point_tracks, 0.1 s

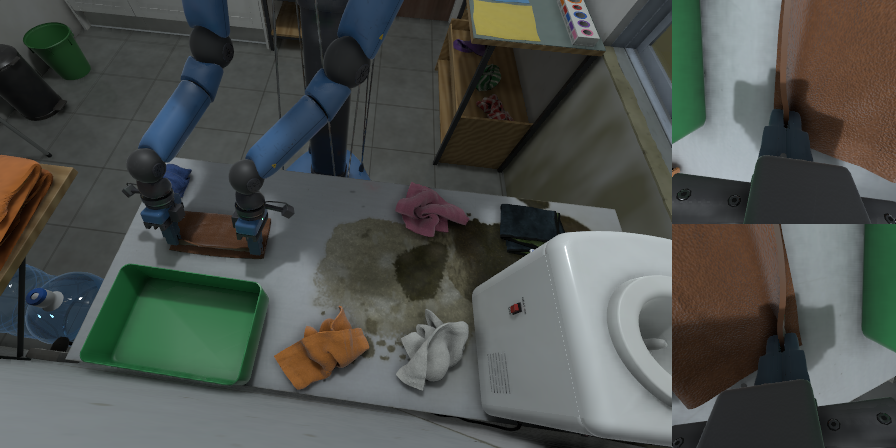R -435 39 829, -8 75 66, -14 64 -75, 4. L -211 66 819, -8 75 66, 13 -64 75, 3. Base. Camera 1540, 2 -46 -89
0: (159.6, 202.1, 0.751)
1: (175.0, 234.8, 0.838)
2: (170.3, 240.7, 0.820)
10: (250.6, 212.7, 0.740)
11: (256.6, 244.7, 0.828)
12: (253.7, 250.8, 0.810)
base: (0.000, 0.000, 0.000)

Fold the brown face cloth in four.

0: (159.1, 202.7, 0.749)
1: (177.3, 231.9, 0.847)
2: (167.0, 245.0, 0.808)
10: (250.1, 213.4, 0.739)
11: (258.0, 241.6, 0.837)
12: (251.6, 255.5, 0.798)
